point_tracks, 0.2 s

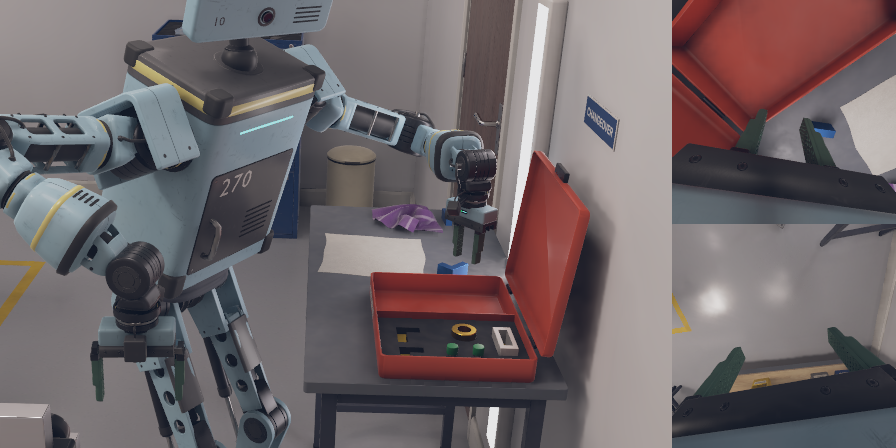R -308 262 1415, -5 93 36, 99 1 11, 110. L 293 68 2021, -4 93 36, -65 -30 70, 44. Base. Camera 887, 4 -93 -36
0: (136.3, 322.1, 1.372)
1: (96.3, 390.8, 1.408)
2: (180.7, 390.0, 1.422)
10: (471.0, 202.9, 1.979)
11: (455.2, 248.8, 2.044)
12: (476.8, 258.0, 1.999)
base: (0.000, 0.000, 0.000)

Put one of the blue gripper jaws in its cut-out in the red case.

0: (136.4, 322.1, 1.372)
1: (96.3, 390.7, 1.408)
2: (180.7, 390.0, 1.422)
10: (468.3, 192.9, 2.040)
11: (452.6, 237.7, 2.105)
12: (474.3, 246.3, 2.062)
